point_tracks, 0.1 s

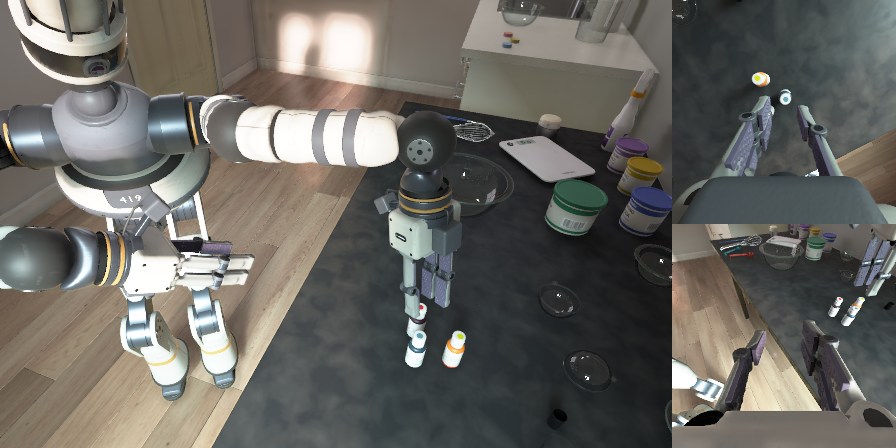R -155 49 599, 68 6 73, 63 48 -62, 46. L 125 104 590, 10 86 50, -80 37 -48, 34. Camera 598, 3 -77 -64
0: (143.2, 257.3, 0.511)
1: (217.3, 245.4, 0.619)
2: (238.7, 269.8, 0.578)
10: (423.7, 223.7, 0.529)
11: (409.6, 304.9, 0.577)
12: (436.1, 287.5, 0.603)

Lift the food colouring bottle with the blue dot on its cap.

0: (153.4, 261.0, 0.525)
1: (233.3, 251.2, 0.623)
2: (248.4, 278.6, 0.577)
10: (420.2, 235.9, 0.541)
11: (408.9, 315.9, 0.585)
12: (434.0, 297.7, 0.613)
